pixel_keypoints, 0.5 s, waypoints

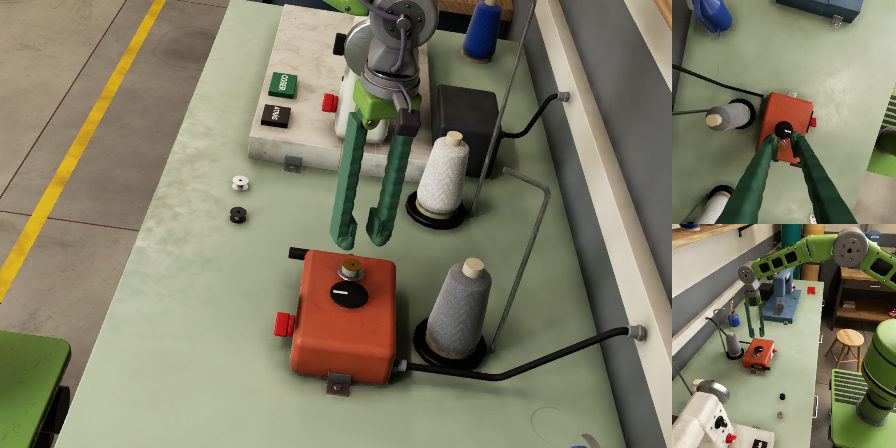R 34 7 1130, -13 78 62, -94 11 -33, 25. Camera 886, 13 -78 -61

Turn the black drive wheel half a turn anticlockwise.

R539393498562497508486510489
